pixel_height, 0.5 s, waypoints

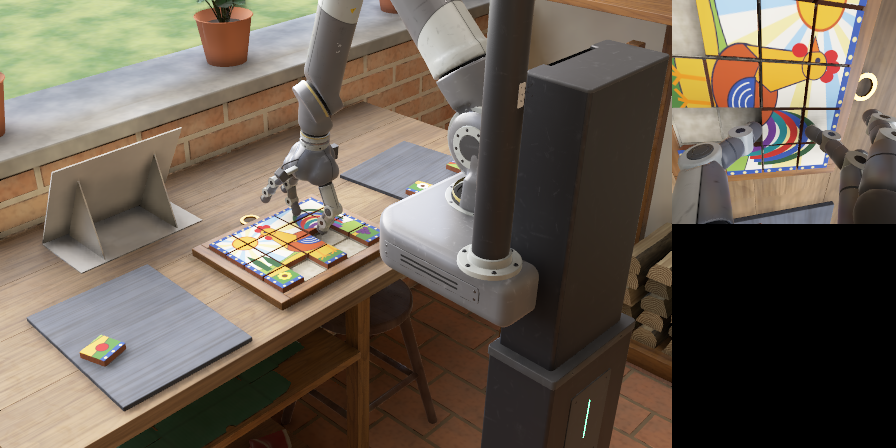R -71 859 1550, -9 99 10, -69 -14 71, 59, tips 0 -42 176, 30 107 169, 0 40 178, -30 110 168. Base. Camera 906, -1 49 87, 100 2 0

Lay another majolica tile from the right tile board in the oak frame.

R307214047500500500501t500500500i500507495m500501500r500506496 B500500500
